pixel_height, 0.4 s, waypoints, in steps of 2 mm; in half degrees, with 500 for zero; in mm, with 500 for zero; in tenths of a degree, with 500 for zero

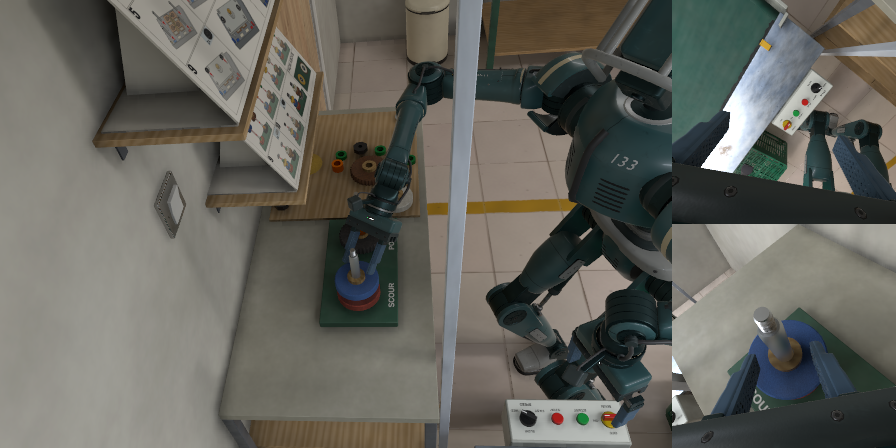R -64 979 769, -42 71 -56, -80 0 60, 54. L 320 894 413, 0 100 0, -31 0 95, 110. Base. Camera 1906, -9 74 67, 99 12 0

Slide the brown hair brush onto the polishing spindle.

R368199508500508500500 L595386506 B500500500
